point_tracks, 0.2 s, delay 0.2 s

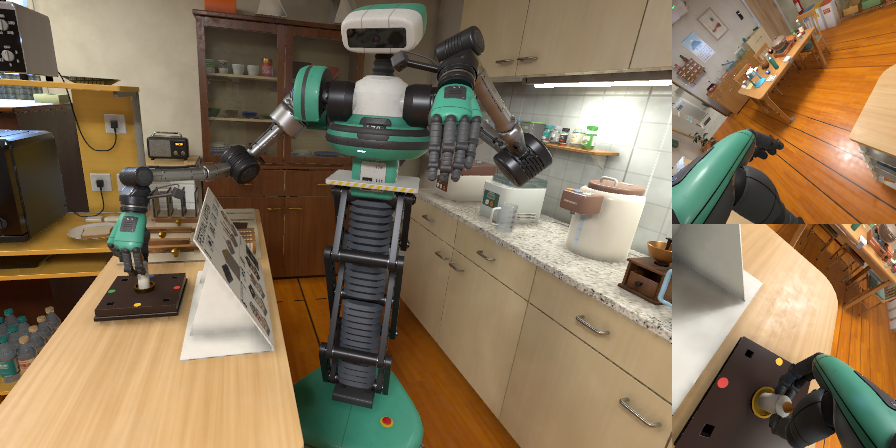R -489 104 947, -12 80 59, 5 60 -80, 22, tips 15 28 124, 24 65 125, 6 64 126, -11 43 56, -22 42 51. L 167 -94 627, -6 95 32, 23 -30 93, 96, tips 15 12 123, 21 -106 124, 4 -106 125, -13 -107 122, -28 -104 102. Base. Camera 1367, 6 -95 -32
0: (131.4, 226.6, 0.877)
1: (143.7, 258.9, 0.964)
2: (137.7, 270.3, 0.931)
3: (0.015, 0.028, 0.124)
4: (0.024, 0.065, 0.125)
5: (0.006, 0.064, 0.126)
6: (-0.011, 0.043, 0.056)
7: (-0.022, 0.042, 0.051)
10: (446.3, 90.2, 0.589)
11: (434.8, 161.4, 0.680)
12: (436.0, 172.4, 0.573)
13: (0.015, 0.012, 0.123)
14: (0.021, -0.106, 0.124)
15: (0.004, -0.106, 0.125)
16: (-0.013, -0.107, 0.122)
17: (-0.028, -0.104, 0.102)
base: (0.000, 0.000, 0.000)

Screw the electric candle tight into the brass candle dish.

0: (140.2, 226.0, 0.884)
1: (139.6, 258.5, 0.962)
2: (142.4, 270.5, 0.932)
3: (0.014, 0.025, 0.125)
4: (0.024, 0.068, 0.126)
5: (0.006, 0.068, 0.126)
6: (-0.011, 0.043, 0.055)
10: (446.4, 90.2, 0.589)
11: (434.9, 161.5, 0.680)
12: (436.1, 172.5, 0.573)
